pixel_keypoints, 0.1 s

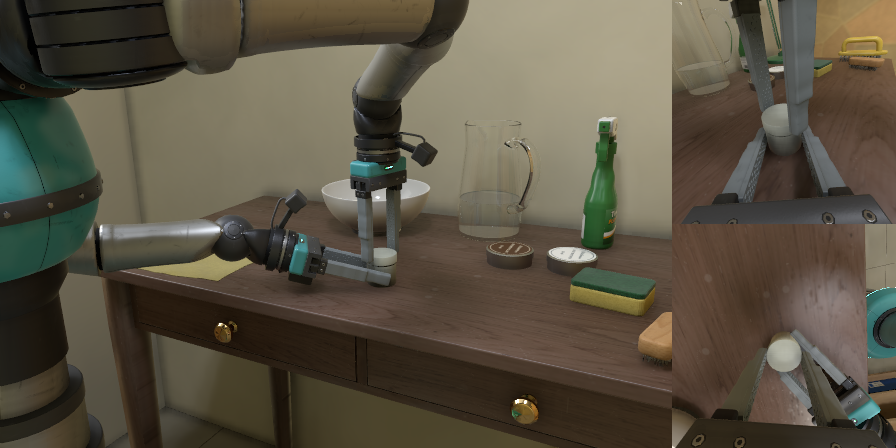R 68 38 894, 4 96 28, -73 22 -64, 46. L 66 74 903, 96 23 14, 8 28 -96, 43. Camera 341, -3 -96 -28

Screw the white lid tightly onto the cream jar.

R541423499561535484526543516 L467543501545579506539560496
